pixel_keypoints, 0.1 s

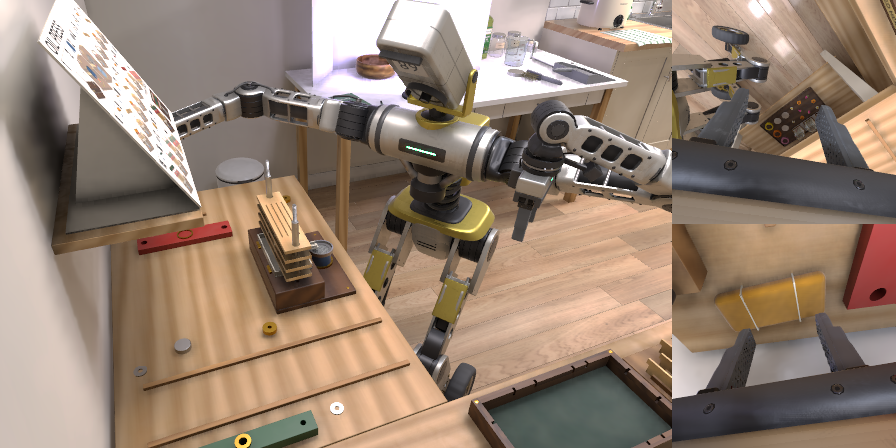R -519 -34 1264, -33 88 36, 49 48 -73, 61. L 362 1 931, -2 83 56, -54 47 -70, 67. Base. Camera 1539, 2 -83 -56

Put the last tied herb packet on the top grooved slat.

R308416492301467500302490488 L701417500 B500500500
